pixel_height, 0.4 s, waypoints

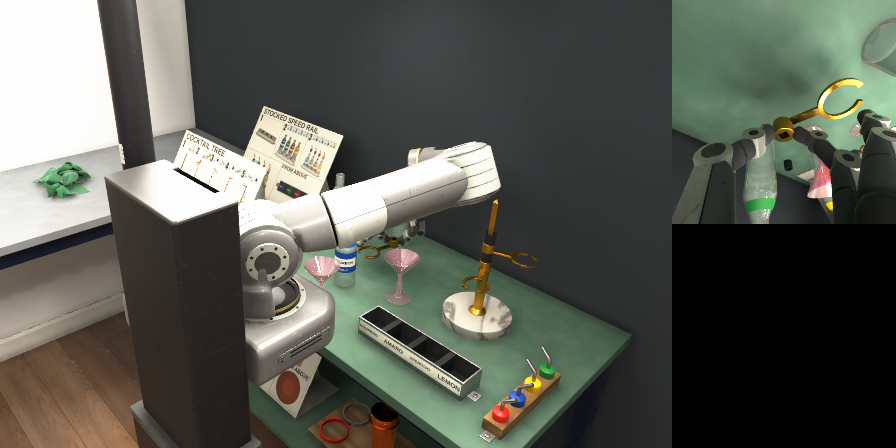R 189 793 1425, -17 93 33, -99 -15 -9, 21, tips 0 -24 174, 30 103 173, 0 21 177, -30 106 171. Base. Camera 879, 1 47 88, 100 -3 0

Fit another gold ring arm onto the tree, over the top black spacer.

R405224157500553500485t500529487i500494503m500457476r500493503 B500500500
